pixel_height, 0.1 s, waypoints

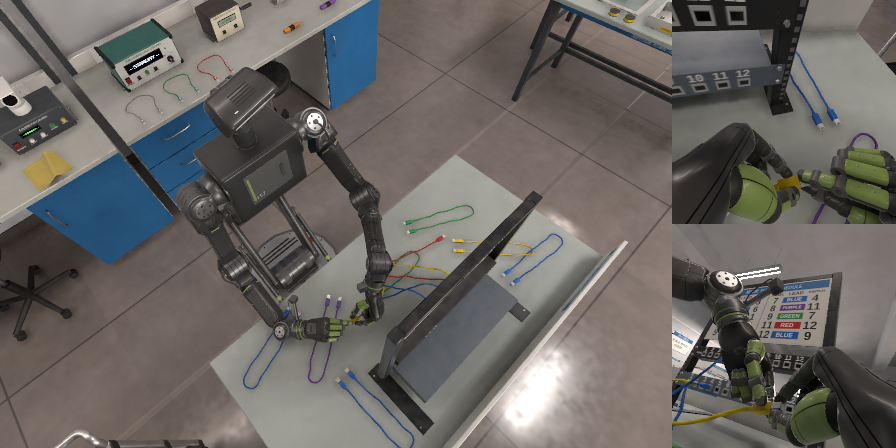R -31 1230 326, 95 29 8, 30 -93 -23, 0, tips 16 35 124, 16 54 126, 6 44 69, -10 41 62, -21 40 56. L -6 1231 340, -66 73 -19, -59 -36 72, 2, tips 15 -34 124, 16 -58 126, 6 -44 67, -10 -40 59, -21 -40 53. Base. Camera 1322, -5 87 49, 100 6 0

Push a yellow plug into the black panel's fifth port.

R347322092500500501501t500502499i500498499m500500500r500500500l500501500 L355318092500500500498t502484495i503518493m500500498r500499498l500500500 B500500500
